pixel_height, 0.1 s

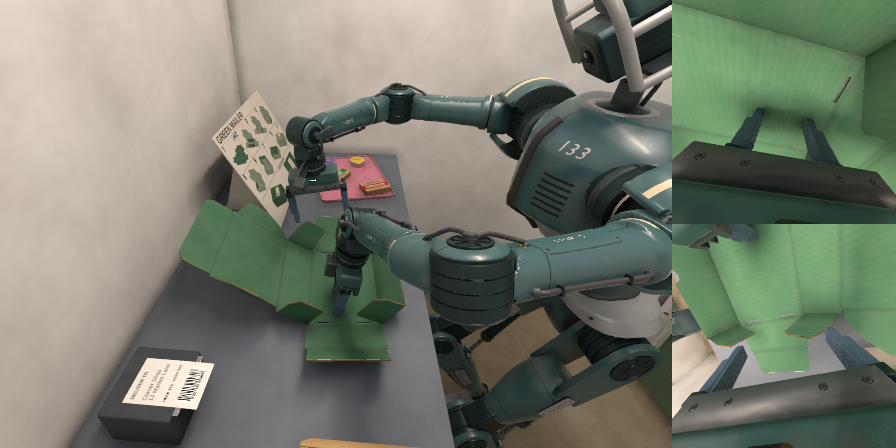R -27 496 736, 17 99 1, -99 17 -1, 110. L 14 598 553, -19 98 0, 2 0 -100, 55. Base. Camera 615, 1 58 81, 100 -2 0

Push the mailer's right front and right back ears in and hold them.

R323218102500500500500 L337302006501500499499 B500500500
